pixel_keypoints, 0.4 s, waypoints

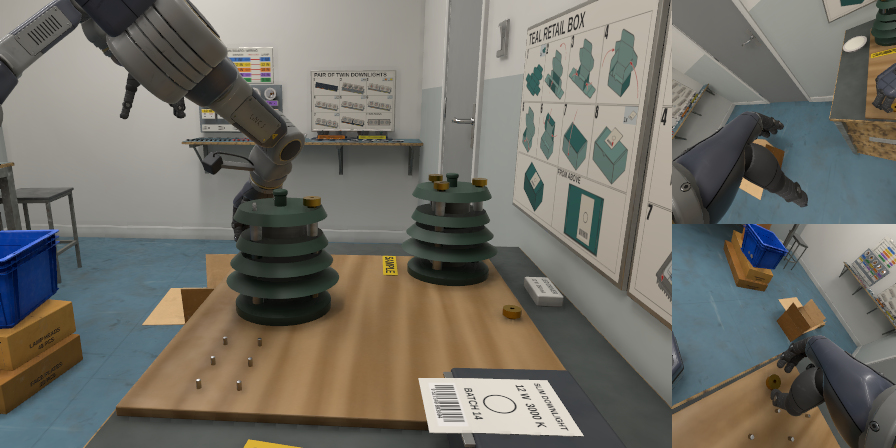R -161 40 945, 0 97 24, -49 -21 85, 34, tips 14 23 124, 24 71 125, 7 71 125, -10 40 66, -21 39 60. L -383 -234 1057, 0 97 24, -79 15 -60, 96, tips 15 12 123, 21 -106 124, 4 -106 125, -13 -107 122, -28 -104 102. Base. Camera 321, 0 -97 -25

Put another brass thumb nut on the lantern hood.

R412454503419552506410542501t500500500r500500500l501500500 L313244500290334500345332500 B500500500
